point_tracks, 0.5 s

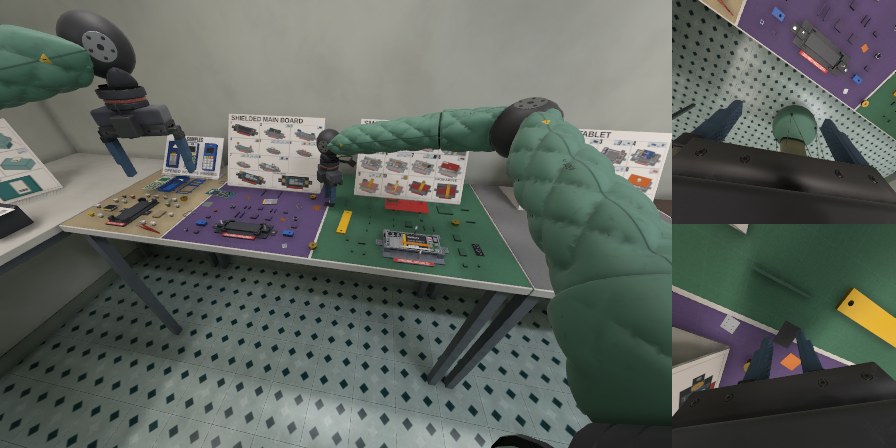R -24 -104 869, -2 79 62, 48 54 -69, 33. L -384 -122 491, 0 79 61, 98 -10 14, 110. Base. Camera 486, 0 -79 -62
0: (328.7, 167.1, 0.795)
1: (325.7, 193.2, 0.887)
2: (332.0, 199.5, 0.851)
10: (128.8, 106.5, 0.417)
11: (191.5, 165.2, 0.500)
12: (126.5, 169.3, 0.482)
base: (0.000, 0.000, 0.000)

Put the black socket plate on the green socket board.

0: (342.3, 170.9, 0.794)
1: (330.9, 193.4, 0.887)
2: (328.9, 200.5, 0.846)
10: (128.7, 106.3, 0.416)
11: (191.5, 165.1, 0.499)
12: (126.5, 169.3, 0.481)
base: (0.000, 0.000, 0.001)
